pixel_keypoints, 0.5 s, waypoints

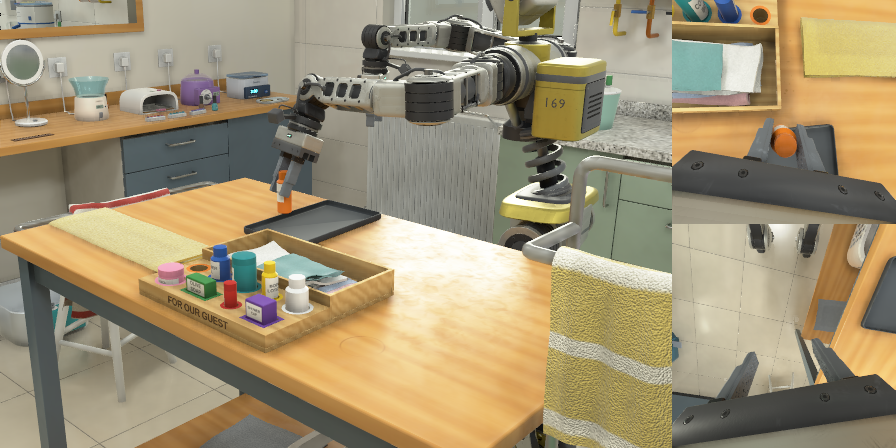R 100 -272 2046, -1 95 30, -29 29 -91, 75. L -112 -72 1601, -35 93 7, -55 -26 79, 30. Base. Camera 553, 1 -95 -31

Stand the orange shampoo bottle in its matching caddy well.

R538273500 L396391398368479395381488397 B500500500
